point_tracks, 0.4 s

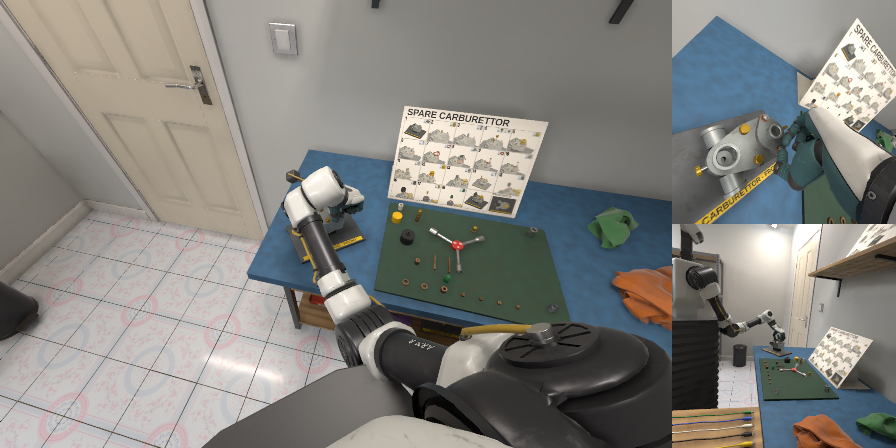R 16 -23 799, 0 65 76, 51 -65 56, 0, tips 18 36 107, 19 56 109, 6 43 74, -10 40 66, -21 39 60. Base. Head -26 49. Camera 694, 0 -65 -76
0: (341.4, 183.0, 0.708)
1: (338.8, 217.3, 0.793)
2: (342.3, 212.9, 0.804)
3: (0.018, 0.036, 0.107)
4: (0.019, 0.056, 0.109)
5: (0.006, 0.043, 0.074)
6: (-0.010, 0.040, 0.066)
7: (-0.021, 0.039, 0.060)
base: (0.000, 0.000, 0.000)
head: (-0.448, 0.851)

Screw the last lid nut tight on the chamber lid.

0: (341.3, 184.0, 0.708)
1: (337.5, 217.4, 0.795)
2: (343.1, 214.3, 0.803)
3: (0.018, 0.039, 0.104)
4: (0.020, 0.052, 0.106)
5: (0.006, 0.043, 0.071)
6: (-0.010, 0.040, 0.063)
7: (-0.021, 0.039, 0.057)
head: (-0.446, 0.851)
